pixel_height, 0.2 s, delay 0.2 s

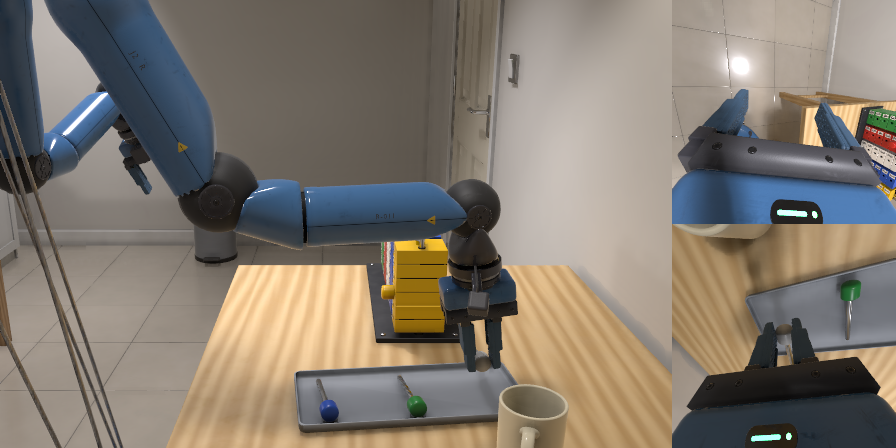R 204 450 860, 14 99 7, -99 14 -3, 23. L -383 345 1512, 36 88 31, 93 -33 -14, 94. Base. Camera 529, 0 28 96, 100 0 0

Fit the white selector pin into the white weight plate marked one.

R418324103500500501491 L166180183500500500500 B500500500
